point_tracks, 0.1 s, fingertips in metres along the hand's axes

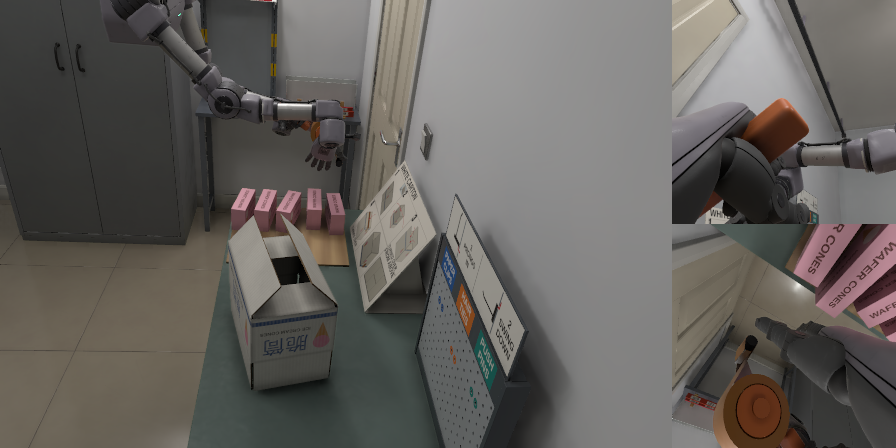R -24 -281 1763, -1 -54 84, -24 82 52, 46, tips 78 85 82, 30 141 99, 5 151 104, -20 141 100, -44 121 86. L -159 -351 1771, -3 52 -85, -57 69 44, 6, tips 15 -10 124, 20 -33 78, 5 -30 77, -10 -25 73, -24 -26 78. Base. Camera 1803, 8 -84 -53
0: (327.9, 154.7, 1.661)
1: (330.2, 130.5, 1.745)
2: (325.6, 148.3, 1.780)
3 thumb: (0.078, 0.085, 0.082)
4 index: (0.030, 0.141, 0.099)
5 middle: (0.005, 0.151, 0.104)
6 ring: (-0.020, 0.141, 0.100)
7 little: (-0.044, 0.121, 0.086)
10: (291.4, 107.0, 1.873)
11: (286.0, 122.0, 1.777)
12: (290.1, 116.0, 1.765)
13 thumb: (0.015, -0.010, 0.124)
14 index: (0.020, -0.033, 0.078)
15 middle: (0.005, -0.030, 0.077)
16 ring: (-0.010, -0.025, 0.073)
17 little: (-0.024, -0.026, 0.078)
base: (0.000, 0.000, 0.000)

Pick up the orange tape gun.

0: (328.1, 154.6, 1.661)
1: (329.9, 132.4, 1.749)
2: (326.3, 146.3, 1.776)
3 thumb: (0.062, 0.100, 0.076)
4 index: (0.030, 0.143, 0.097)
5 middle: (0.005, 0.153, 0.102)
6 ring: (-0.020, 0.145, 0.097)
7 little: (-0.045, 0.122, 0.085)
10: (291.6, 106.6, 1.872)
11: (286.2, 121.9, 1.776)
12: (290.2, 115.7, 1.764)
14 index: (0.020, -0.033, 0.074)
15 middle: (0.005, -0.030, 0.070)
16 ring: (-0.010, -0.026, 0.068)
